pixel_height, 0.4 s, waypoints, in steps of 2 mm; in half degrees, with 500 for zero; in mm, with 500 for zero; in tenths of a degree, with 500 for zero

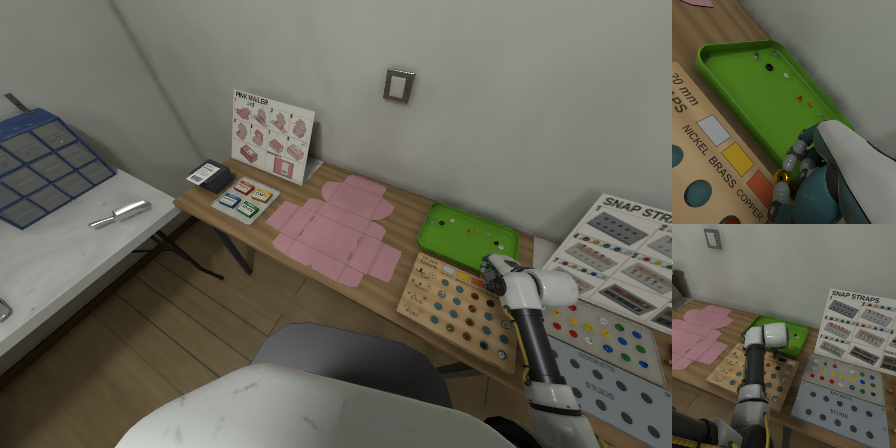R 453 658 281, 0 100 0, 21 0 98, 6, tips 17 32 106, 18 61 108, 7 44 65, -10 42 58, -22 41 53. Base. Camera 1498, 0 80 60, 100 1 0

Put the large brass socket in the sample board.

R464294419499508501494t500503498i501496498m500500500r500500500l501499501 B500500500
